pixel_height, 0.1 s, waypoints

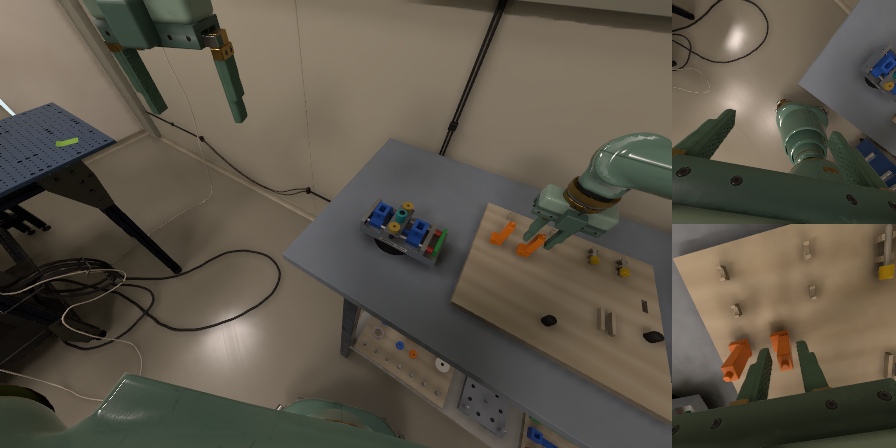R 448 440 306, 0 100 0, 83 0 -56, 31. L -186 156 324, 0 100 0, 98 0 -19, 110. Base. Camera 514, 0 78 62, 100 0 0

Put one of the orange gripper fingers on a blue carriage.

R533243054499499501500 L195105358 B500500500
